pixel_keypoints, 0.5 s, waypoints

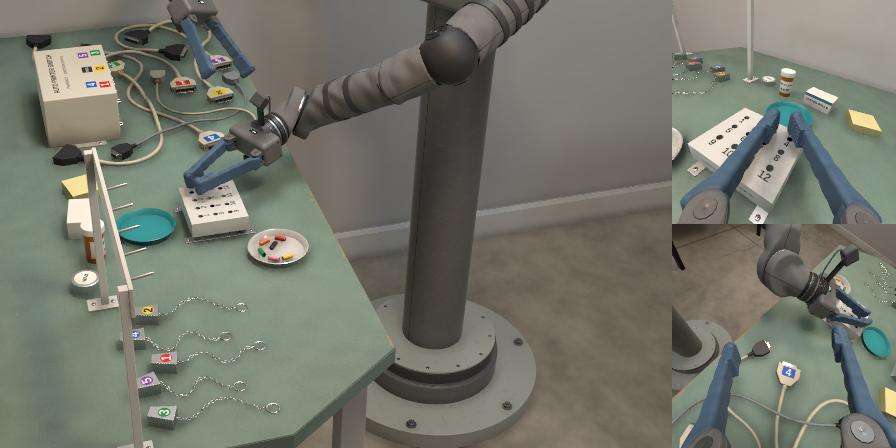R -208 -296 2152, 50 86 -13, -45 13 -88, 124. L -245 -75 1969, -71 53 -46, -69 -42 59, 12. Camera 1128, 3 -82 -57

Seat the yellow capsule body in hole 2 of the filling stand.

R362192500 L445380446399459467406465469
